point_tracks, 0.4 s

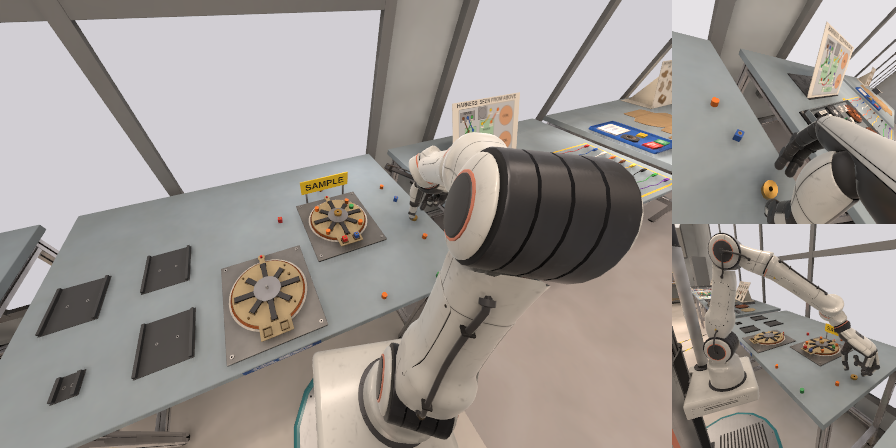R 301 -55 838, -1 68 73, 62 -57 54, 45, tips 22 33 177, 34 100 178, 9 100 178, -14 57 94, -30 56 85. Base. Head -8 47. Camera 631, 0 -68 -73
0: (425.1, 182.2, 0.751)
1: (411.7, 213.1, 0.820)
2: (419.1, 203.8, 0.856)
3: (0.022, 0.033, 0.177)
4: (0.034, 0.100, 0.178)
5: (0.009, 0.100, 0.178)
6: (-0.014, 0.057, 0.094)
7: (-0.030, 0.056, 0.085)
base: (0.000, 0.000, 0.000)
head: (-0.140, 0.819)

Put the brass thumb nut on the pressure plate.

0: (423.1, 186.3, 0.764)
1: (410.5, 216.5, 0.834)
2: (417.8, 207.1, 0.869)
4: (0.034, 0.099, 0.178)
6: (-0.015, 0.057, 0.094)
7: (-0.030, 0.055, 0.084)
head: (-0.138, 0.820)
